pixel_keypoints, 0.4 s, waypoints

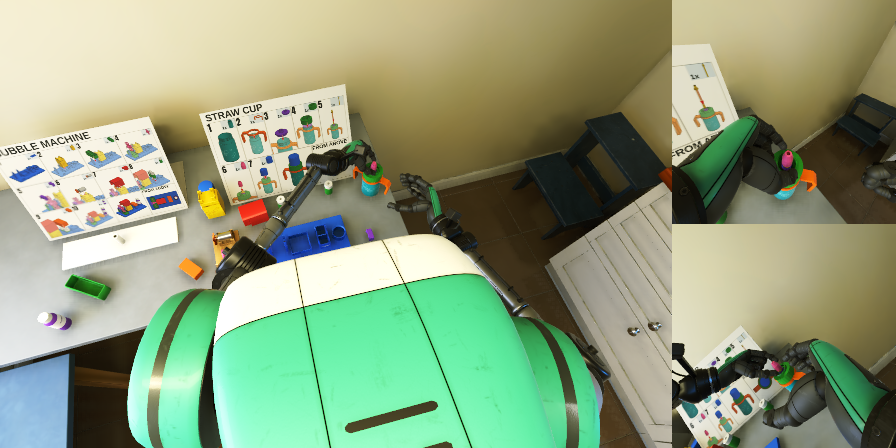R 171 -88 1008, -88 -25 39, 41 -81 41, 81, tips 15 -1 124, 21 95 125, 4 95 125, -13 95 122, -27 93 108. L 108 -175 1096, 64 37 67, -8 90 -43, 19, tips 15 -24 125, 15 -71 125, 6 -43 67, -10 -42 60, -22 -40 54. Base. Camera 1849, 0 -44 -90

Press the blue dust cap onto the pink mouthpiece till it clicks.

R605465500554474498568427502t500500500i500500500m500500500r500500500l499503499 L510376490535414493535402489t500500500i501501500m500500507r500500505l500501504 B500500500
